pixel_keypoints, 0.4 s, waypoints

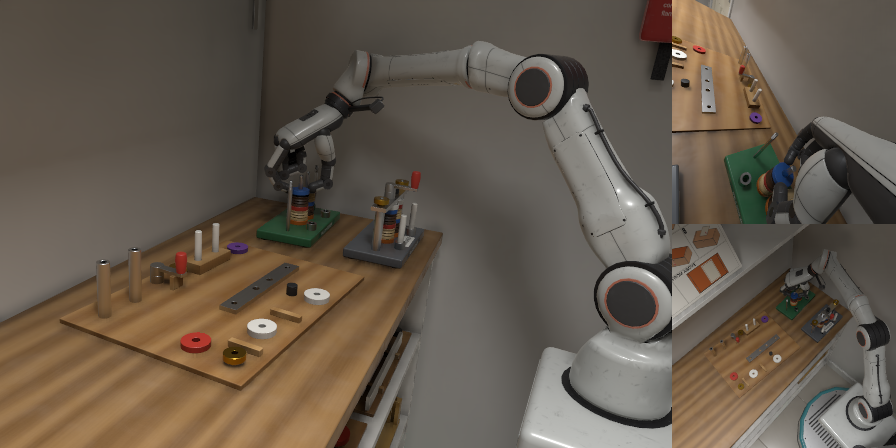R -79 -65 1229, -9 95 31, -94 3 -35, 19, tips 24 38 154, 24 94 156, 9 64 89, -15 61 79, -31 60 72. Base. Camera 1276, 9 -95 -31

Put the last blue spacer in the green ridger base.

R466375501472457502452458501t500499500i500502500m500500500r500501500l501500500 B500500500
